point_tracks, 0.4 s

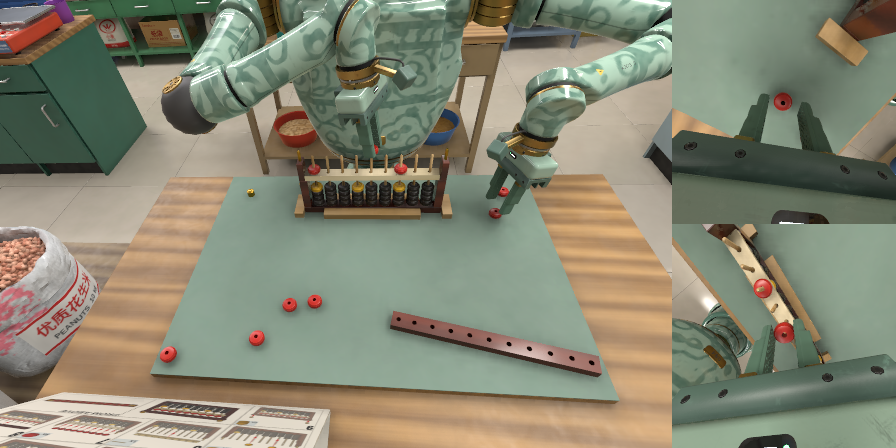R 66 -142 662, 22 72 66, -42 68 -60, 23. L 319 -46 707, -10 72 69, -26 -69 68, 36. Base. Camera 563, -8 -68 -73
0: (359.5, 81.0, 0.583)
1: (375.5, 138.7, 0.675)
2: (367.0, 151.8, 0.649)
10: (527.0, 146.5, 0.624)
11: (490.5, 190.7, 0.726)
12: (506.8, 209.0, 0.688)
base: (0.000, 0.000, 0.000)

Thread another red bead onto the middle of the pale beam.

0: (360.1, 101.3, 0.610)
1: (373.2, 157.6, 0.695)
2: (369.4, 163.8, 0.683)
10: (522.7, 157.7, 0.642)
11: (487.7, 199.3, 0.744)
12: (503.5, 217.7, 0.706)
